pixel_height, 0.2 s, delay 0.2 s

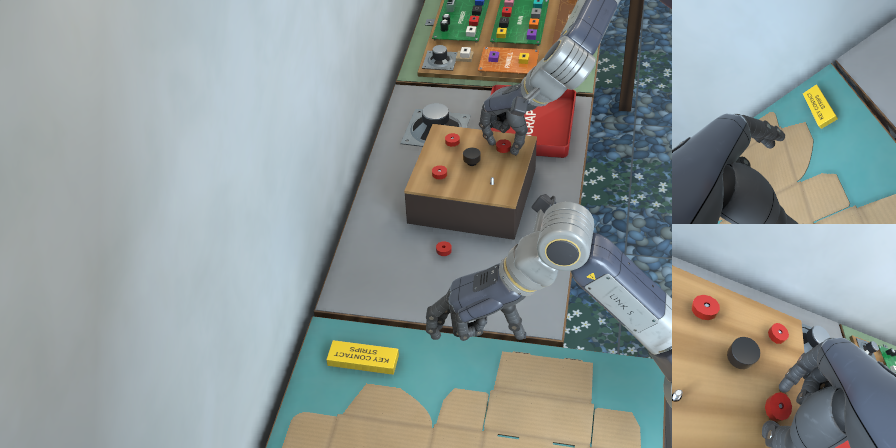R 188 1191 1486, -1 100 -1, -76 0 65, 20, tips 15 23 124, 15 71 125, 7 44 74, -10 40 66, -21 39 59. L 92 1124 983, 0 100 0, 99 0 -17, 96, tips 15 12 123, 23 -106 124, 6 -106 125, -10 -40 66, -21 -39 60. Base. Camera 1288, -7 67 74, 100 10 0

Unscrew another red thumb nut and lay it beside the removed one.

R502143097501566498493t500505500i500496500m500500500r500500500l500500500 L477329163500500500500t500500500i500500500m500500500r500500500l500500500
